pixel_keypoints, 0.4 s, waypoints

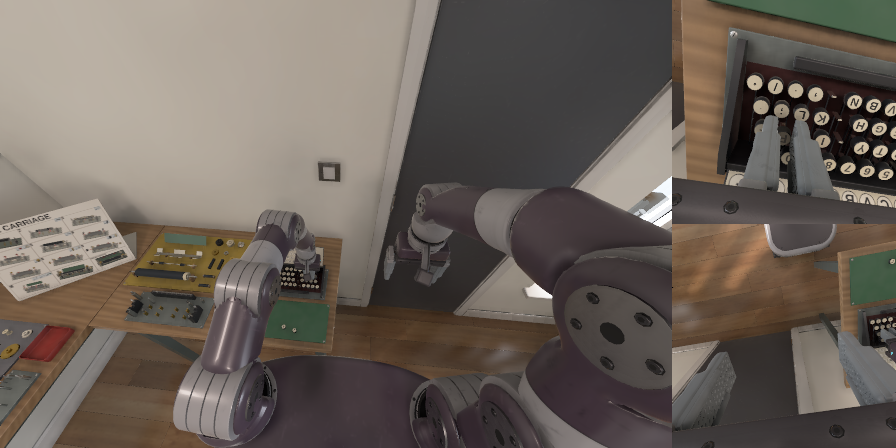R 172 116 555, 0 67 74, -100 -7 6, 94. L -108 211 984, 1 68 74, -100 -6 6, 14. Base. Camera 931, 0 -67 -74

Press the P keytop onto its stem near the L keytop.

R586525500 L470551504471575503476576504
